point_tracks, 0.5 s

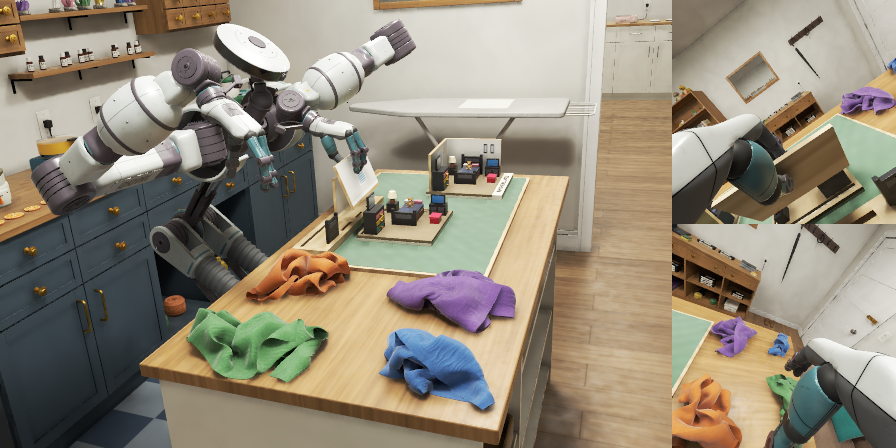R -185 -103 1408, 8 94 34, 68 20 -71, 119, tips 21 -14 152, 30 130 154, 6 130 155. L 50 -159 1840, 43 88 19, -81 29 51, 2, tips 22 -45 153, 33 -68 154, 10 -68 155. Base. Camera 670, -7 -94 -34
0: (241.4, 119.8, 1.367)
1: (230.5, 170.6, 1.457)
2: (268.4, 180.0, 1.359)
3: (0.021, -0.014, 0.152)
4: (0.030, 0.130, 0.154)
5: (0.006, 0.130, 0.155)
10: (334.3, 127.4, 1.817)
11: (349.5, 167.7, 1.846)
12: (356.1, 165.0, 1.834)
13: (0.022, -0.045, 0.153)
14: (0.033, -0.068, 0.154)
15: (0.010, -0.068, 0.155)
base: (0.000, 0.000, 0.000)

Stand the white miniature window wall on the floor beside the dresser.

0: (241.5, 120.4, 1.366)
1: (230.5, 171.2, 1.457)
2: (268.5, 180.7, 1.358)
10: (340.4, 146.6, 1.842)
11: (356.3, 185.6, 1.870)
12: (362.1, 183.3, 1.860)
13: (0.024, -0.067, 0.145)
14: (0.031, -0.058, 0.150)
15: (0.008, -0.057, 0.149)
